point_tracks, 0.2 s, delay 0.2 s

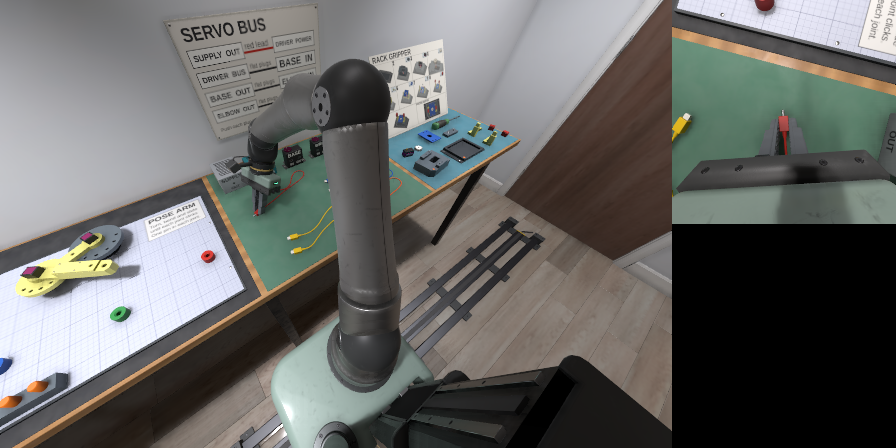R -237 -47 689, -23 84 50, -83 -44 35, 13. Camera 526, 0 -62 -78
0: (260.4, 170.5, 0.629)
1: (261.8, 209.9, 0.683)
2: (254.2, 205.4, 0.694)

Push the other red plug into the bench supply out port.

0: (259.1, 165.6, 0.615)
1: (258.1, 205.0, 0.672)
2: (253.8, 202.0, 0.680)
